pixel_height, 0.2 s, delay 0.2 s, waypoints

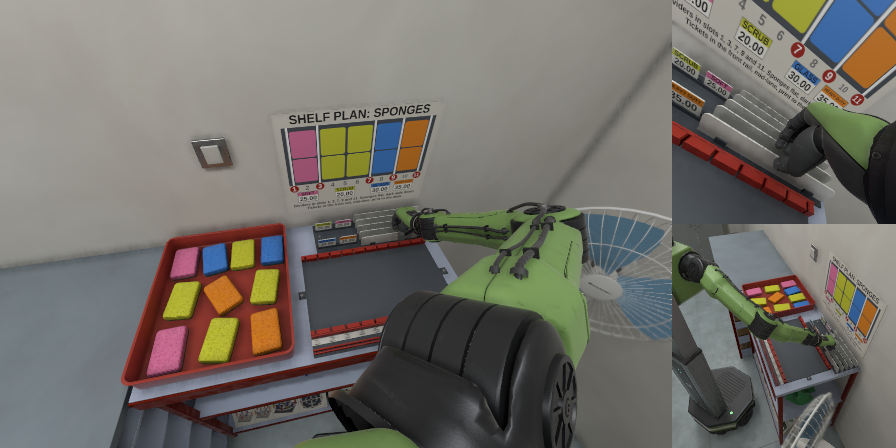R 217 666 620, -3 97 23, -18 -23 96, 13, tips 15 33 125, 24 61 125, 6 60 126, -10 40 66. Base. Head -49 46. Camera 723, 0 72 70, 100 0 0

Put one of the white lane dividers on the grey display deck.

R397233040502500501499t500500500i500500500m500500500r500500500 B500500500 E500500
